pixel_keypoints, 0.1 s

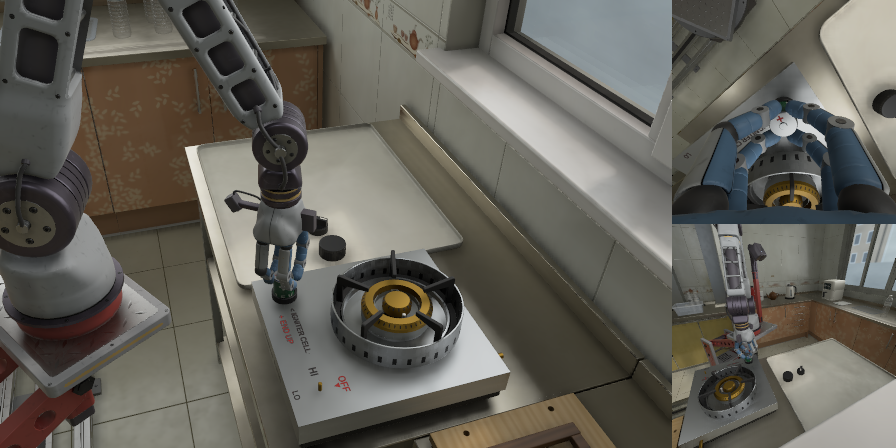R -84 82 1000, -3 80 59, 30 -56 77, 3, tips 19 -10 145, 18 10 145, -18 11 145, -18 -12 145. Base. Camera 775, 3 -81 -59

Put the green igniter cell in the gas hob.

R445496510445590511449580507t498513494i501478489m501481491r501522489 B500500500
